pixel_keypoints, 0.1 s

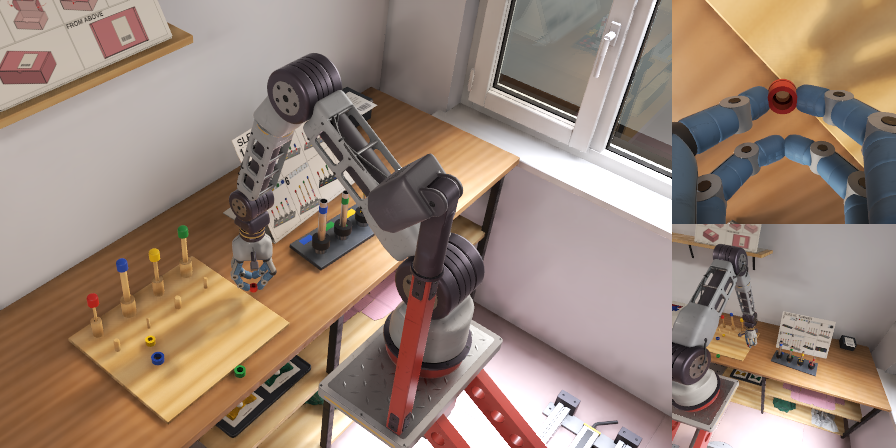R -203 137 1919, -6 76 65, -98 6 -17, 13, tips 18 -15 145, 18 14 145, -18 6 142, -18 -6 142. Base. Camera 1425, 6 -75 -65

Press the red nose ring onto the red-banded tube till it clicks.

R414529499419583497411583500t500512495i500482492m500492495r500509496 B500500500
